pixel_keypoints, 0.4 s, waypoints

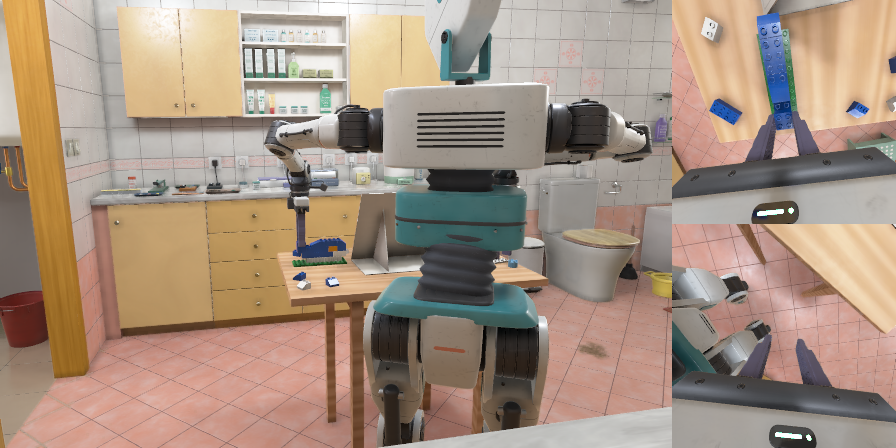R 441 76 1289, 1 98 20, 78 -13 61, 46. L -124 64 1711, 1 98 20, 19 19 -96, 30. Base. Camera 475, -1 -98 -19

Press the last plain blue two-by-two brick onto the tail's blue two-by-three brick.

R665475500656544500669538500 L464476500465529495464522504
